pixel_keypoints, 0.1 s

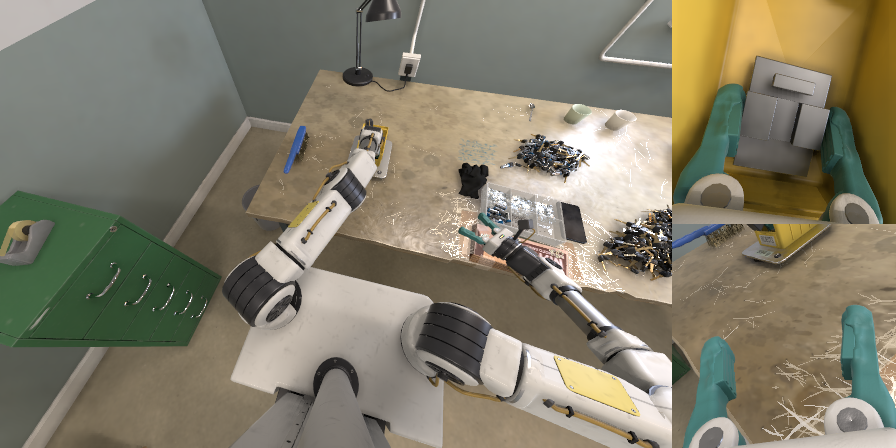R 406 0 664, -54 -63 56, 83 -48 27, 72. L 140 -294 926, 13 -5 99, 97 21 -11, 50. Camera 715, 0 -48 -88

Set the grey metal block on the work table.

R674541500624510500645488500 L533379500540395501526390499
